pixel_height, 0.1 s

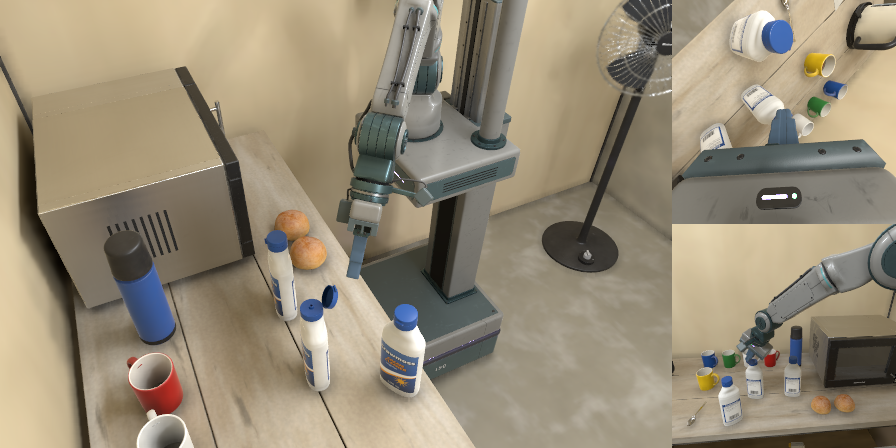R 13 658 617, -21 83 -52, -7 -55 -83, 0. Camera 925, -2 67 74, 100 3 0

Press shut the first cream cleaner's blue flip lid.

R352280243500500500501
